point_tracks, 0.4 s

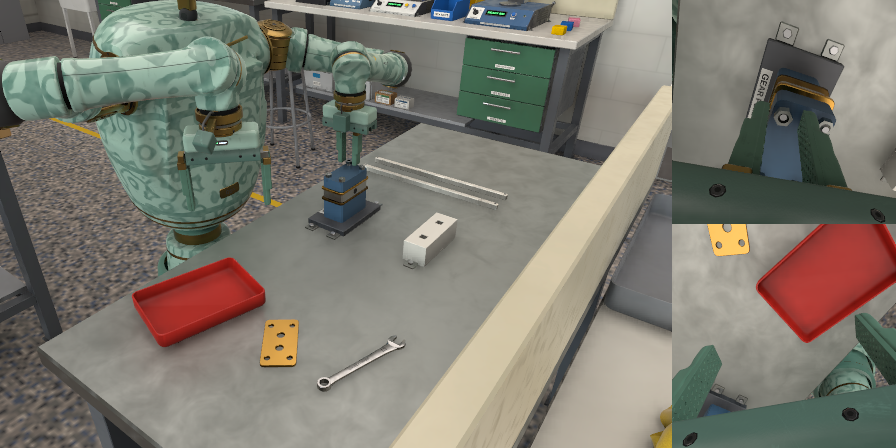R -173 -41 876, 0 86 51, -99 9 -14, 110. L 29 -150 1220, 0 86 51, 86 27 -44, 25. Base. Camera 629, 0 -86 -51
0: (220.0, 127.6, 0.814)
1: (268.6, 194.8, 0.884)
2: (187.3, 201.2, 0.867)
10: (348.7, 105.3, 1.158)
11: (356.7, 158.9, 1.210)
12: (339.4, 154.7, 1.230)
base: (0.000, 0.000, 0.000)

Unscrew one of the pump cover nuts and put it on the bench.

0: (219.9, 127.5, 0.815)
1: (268.6, 194.7, 0.884)
2: (187.2, 201.1, 0.867)
10: (348.5, 105.6, 1.159)
11: (350.5, 158.6, 1.213)
12: (345.2, 155.6, 1.228)
